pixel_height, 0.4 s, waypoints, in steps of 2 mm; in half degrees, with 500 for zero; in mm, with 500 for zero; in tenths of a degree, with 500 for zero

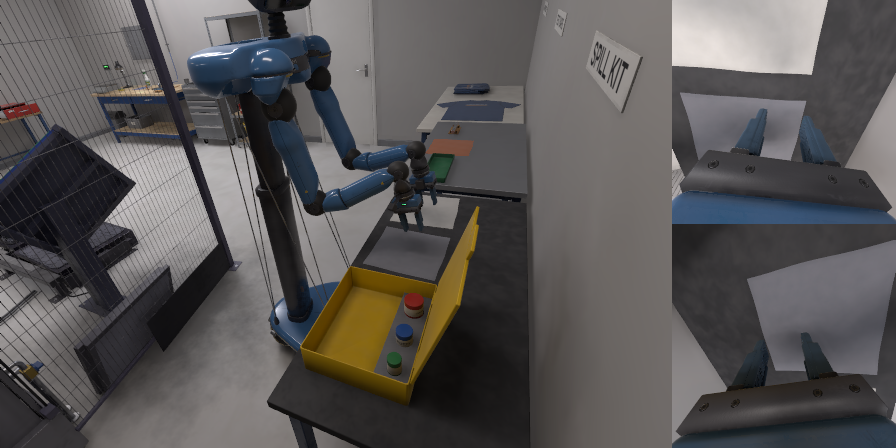R 218 703 1037, 23 96 -12, -85 27 46, 47. L 311 702 1213, 22 97 -12, 85 -26 -46, 47. Base. Camera 1702, -5 54 84, 99 10 0

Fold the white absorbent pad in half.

R413226499500500500500 L427201500500500500500 B484510554
